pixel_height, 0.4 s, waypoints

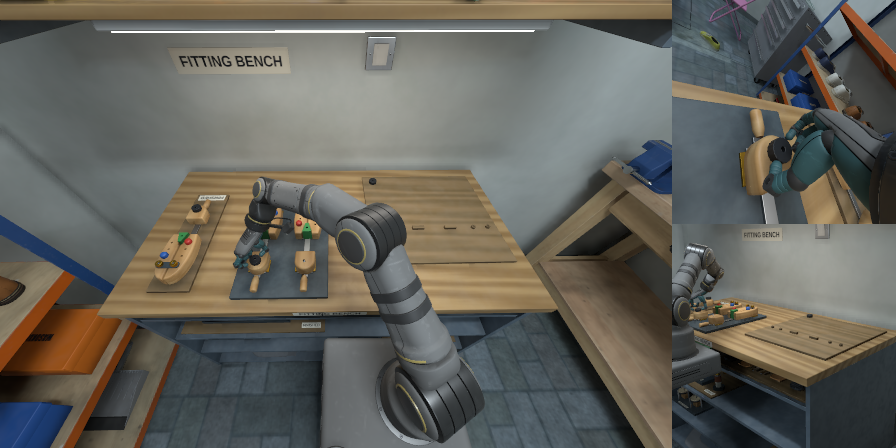R -230 567 347, 0 100 1, -73 1 -68, 22, tips 13 15 90, 13 63 91, 6 37 62. Base. Head 0 49. Camera 623, 0 76 65, 100 0 0

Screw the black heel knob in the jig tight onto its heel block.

R254261055499454500500t500500500i500500500m500500500 B500500500
